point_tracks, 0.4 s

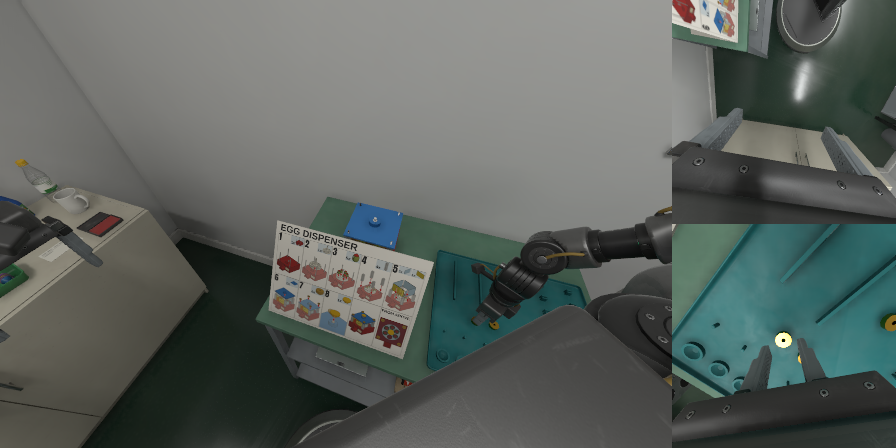R 423 265 712, 0 69 73, 76 -47 44, 37. L -403 95 343, 0 69 73, -39 67 -63, 110. Base. Camera 754, 0 -69 -73
0: (501.4, 294.8, 0.624)
1: (476.1, 320.7, 0.699)
2: (485.9, 308.4, 0.724)
10: (-51.2, 235.1, 0.256)
11: (-13.0, 335.7, 0.302)
12: (93.8, 256.0, 0.384)
base: (0.000, 0.000, 0.000)

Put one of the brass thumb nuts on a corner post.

0: (494.8, 301.3, 0.649)
1: (471.0, 325.7, 0.724)
2: (480.6, 313.5, 0.749)
10: (-51.1, 234.9, 0.256)
11: (-13.0, 335.6, 0.302)
12: (93.8, 255.9, 0.384)
